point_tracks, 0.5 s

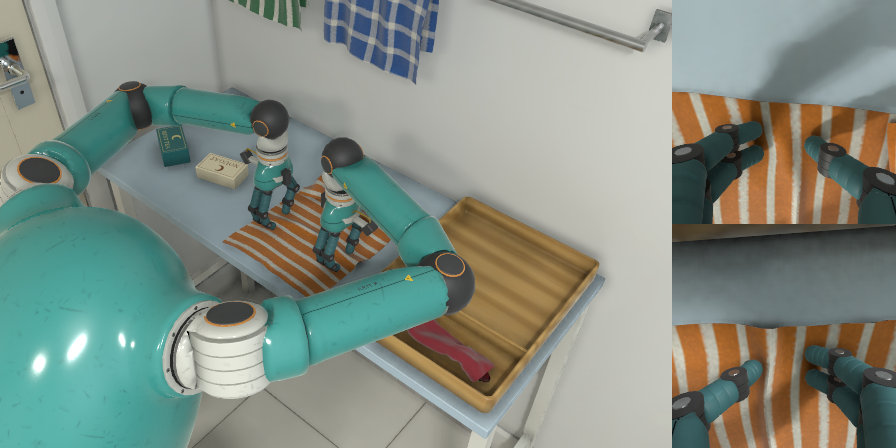R 9 60 1330, -1 74 67, -66 50 -56, 36, tips 0 -27 146, 12 26 147, -12 26 147. L -123 -20 1414, 0 74 68, 65 -51 56, 35, tips 0 27 146, 12 -27 147, -12 -25 147. Base. Camera 966, 1 -73 -68
0: (340.6, 207.3, 1.249)
1: (349.1, 246.1, 1.345)
2: (330.1, 261.4, 1.314)
3: (0.000, -0.027, 0.146)
4: (0.012, 0.026, 0.147)
5: (-0.012, 0.026, 0.147)
10: (272.4, 167.5, 1.333)
11: (285.1, 206.7, 1.429)
12: (266.3, 220.1, 1.398)
13: (0.000, 0.027, 0.146)
14: (0.012, -0.027, 0.147)
15: (-0.012, -0.025, 0.147)
base: (0.000, 0.000, 0.000)

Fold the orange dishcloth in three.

0: (340.7, 208.8, 1.252)
1: (346.3, 249.9, 1.343)
2: (333.1, 260.4, 1.321)
3: (0.000, -0.018, 0.145)
4: (0.012, 0.017, 0.147)
5: (-0.012, 0.017, 0.147)
10: (272.6, 168.7, 1.335)
11: (282.3, 209.8, 1.427)
12: (269.7, 218.8, 1.406)
13: (0.000, 0.017, 0.146)
14: (0.012, -0.018, 0.146)
15: (-0.012, -0.016, 0.147)
